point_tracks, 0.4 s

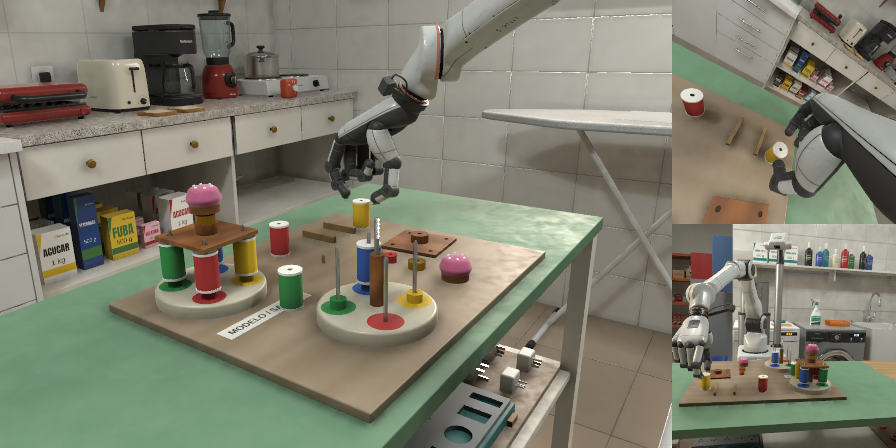R 45 -46 1053, -4 97 23, -73 -18 66, 33, tips 22 29 160, 22 104 161, 9 62 105, -14 57 93, -30 56 84. Camera 339, -2 -95 -30
0: (362.9, 132.4, 1.026)
1: (370.6, 200.4, 1.036)
2: (349.0, 196.0, 1.071)
3: (0.022, 0.029, 0.160)
4: (0.022, 0.104, 0.161)
5: (0.009, 0.062, 0.105)
6: (-0.014, 0.057, 0.093)
7: (-0.030, 0.056, 0.084)

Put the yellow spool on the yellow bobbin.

0: (363.1, 142.3, 1.028)
1: (368.9, 209.6, 1.042)
2: (351.0, 205.3, 1.072)
3: (0.023, 0.034, 0.155)
4: (0.024, 0.097, 0.156)
